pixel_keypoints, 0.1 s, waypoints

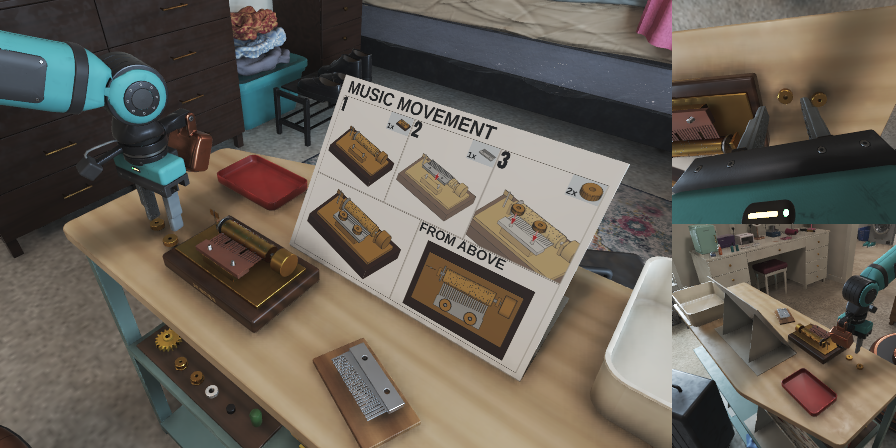R -288 -12 783, -1 78 62, -85 -33 41, 45. Camera 1304, 1 -78 -62

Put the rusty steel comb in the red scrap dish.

R321369441358484440319458454
